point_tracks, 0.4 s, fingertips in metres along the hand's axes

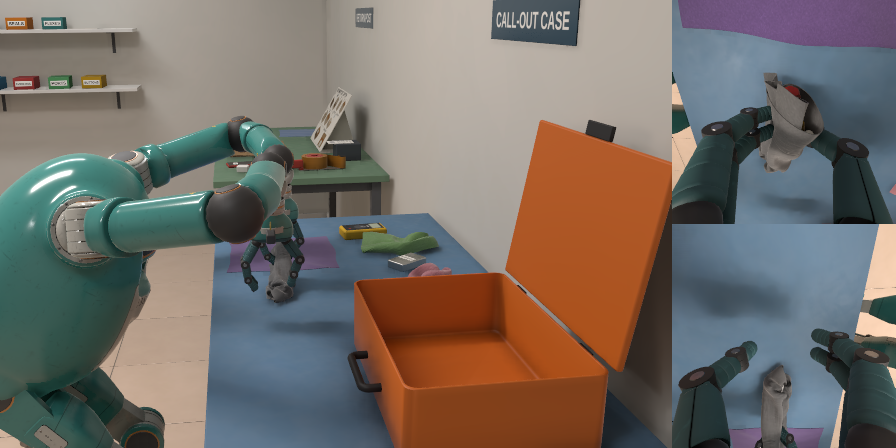R -132 118 1541, 1 96 27, -99 5 -13, 60, tips 0 -39 146, 12 38 147, -12 38 147. L -132 79 1767, 1 96 27, 99 -4 14, 16, tips 0 17 144, 12 -17 146, -12 -15 146. Base. Camera 1419, -1 -96 -27
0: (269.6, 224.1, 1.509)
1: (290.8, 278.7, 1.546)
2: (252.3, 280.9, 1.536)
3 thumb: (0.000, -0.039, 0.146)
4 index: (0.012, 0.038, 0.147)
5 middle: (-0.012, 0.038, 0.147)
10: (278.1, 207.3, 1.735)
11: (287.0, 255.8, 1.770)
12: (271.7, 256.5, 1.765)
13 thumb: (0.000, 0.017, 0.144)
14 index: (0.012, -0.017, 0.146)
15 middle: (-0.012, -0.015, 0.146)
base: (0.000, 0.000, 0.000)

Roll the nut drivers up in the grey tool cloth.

0: (269.6, 224.2, 1.509)
1: (290.8, 278.7, 1.546)
2: (252.3, 280.9, 1.536)
10: (285.4, 210.7, 1.742)
11: (292.8, 259.0, 1.776)
12: (280.4, 259.7, 1.772)
13 thumb: (0.000, 0.013, 0.143)
14 index: (0.012, -0.014, 0.145)
15 middle: (-0.012, -0.014, 0.145)
